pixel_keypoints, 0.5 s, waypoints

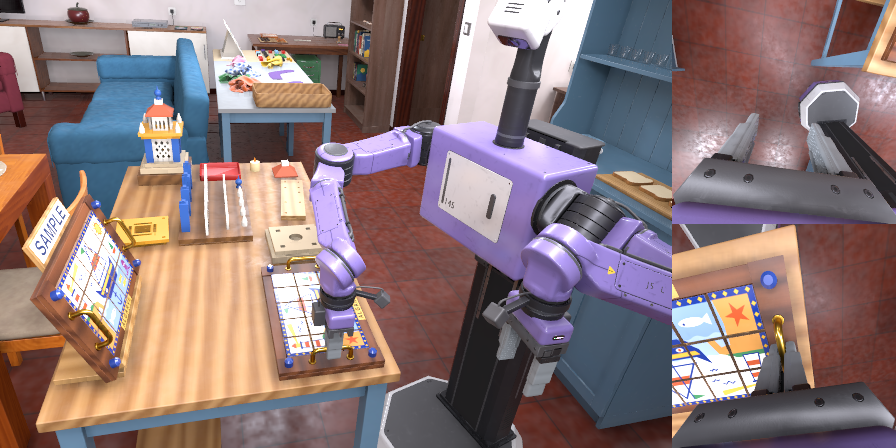R -7 255 967, -7 88 47, 23 47 -85, 9. L 290 229 752, -7 88 47, -23 -47 85, 67. Base. Camera 733, 6 -88 -48

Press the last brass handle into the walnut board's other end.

R500618501495683497497693505 L701627498666688499696748499
